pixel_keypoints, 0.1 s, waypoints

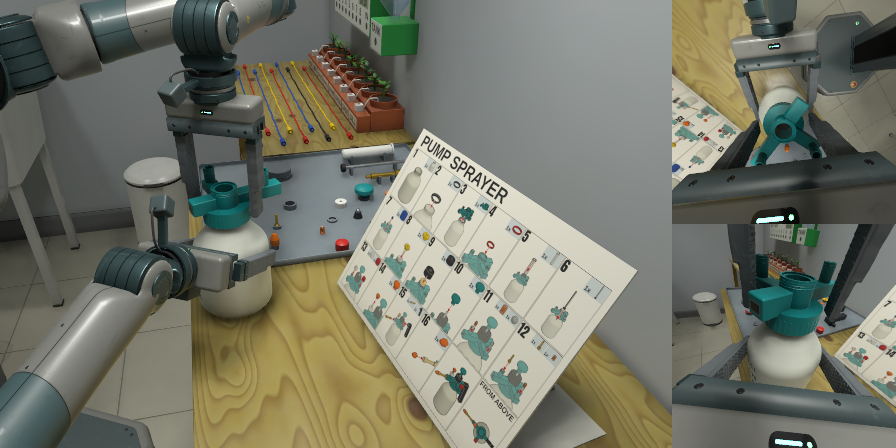R -166 44 904, 27 -9 96, 96 15 -25, 117. L -168 -32 856, 0 86 51, -97 -13 22, 90. Base. Camera 593, 0 -86 -51

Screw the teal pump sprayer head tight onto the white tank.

R358555501361529499433550501 L381362504356467503423480503 B500500500
